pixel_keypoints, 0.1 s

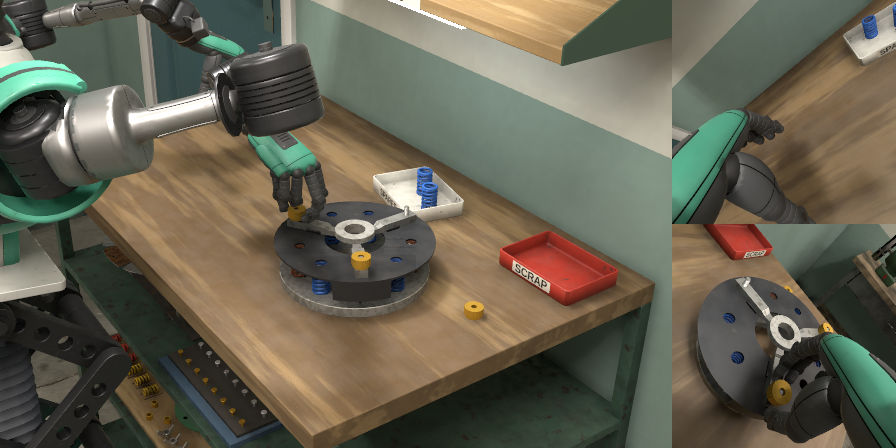R -60 -23 1491, 0 88 47, 79 29 -54, 35, tips 15 22 124, 24 72 125, 7 72 125, -10 40 66, -22 39 60. L -190 -221 1734, 1 88 48, -84 27 -48, 96, tips 15 12 123, 21 -106 124, 4 -106 125, -13 -107 122, -28 -104 102. Base. Camera 796, 0 -87 -48

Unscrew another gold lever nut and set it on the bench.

R459369499449470498472483501t500505500i500496500m500496500r500500500l501500499 L389217500 B500500500
